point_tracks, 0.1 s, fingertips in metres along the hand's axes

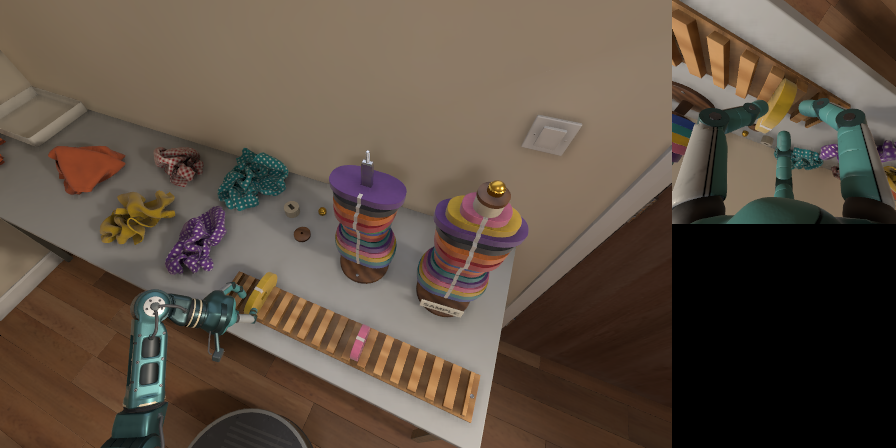R -243 216 847, 26 12 96, -90 -32 29, 43, tips 0 -30 153, 25 15 153, -25 15 153. Base. Camera 1692, -6 -57 -82
0: (213.1, 312.3, 0.732)
1: (251.6, 310.7, 0.838)
2: (231.9, 301.1, 0.856)
3 thumb: (0.000, -0.030, 0.153)
4 index: (0.025, 0.015, 0.153)
5 middle: (-0.025, 0.015, 0.153)
base: (0.000, 0.000, 0.000)

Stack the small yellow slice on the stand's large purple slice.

0: (216.8, 311.1, 0.747)
1: (254.5, 309.8, 0.853)
2: (235.1, 300.4, 0.871)
4 index: (0.026, 0.014, 0.153)
5 middle: (-0.026, 0.015, 0.153)
